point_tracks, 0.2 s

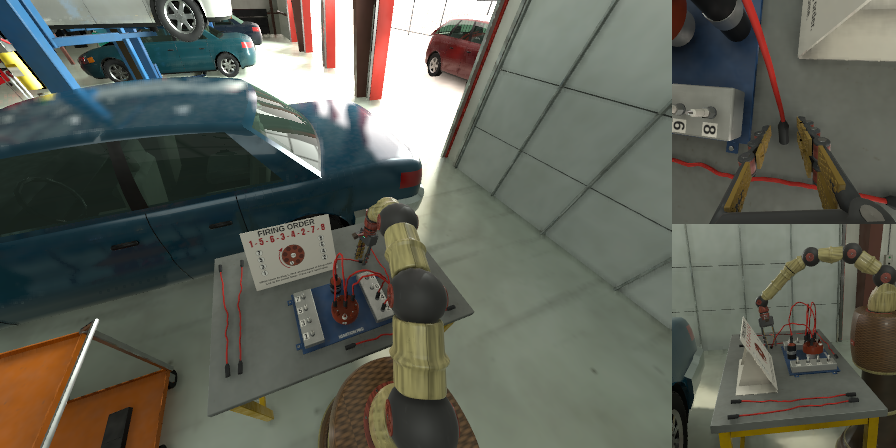R 137 185 1192, -16 83 54, -44 -55 71, 42. Base. Camera 1014, 0 -70 -72
0: (365.9, 240.0, 1.127)
1: (363.8, 261.6, 1.170)
2: (357.7, 254.0, 1.214)
base: (0.000, 0.000, 0.000)

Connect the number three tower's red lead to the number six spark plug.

0: (365.5, 241.7, 1.133)
1: (363.3, 263.1, 1.176)
2: (357.2, 255.4, 1.220)
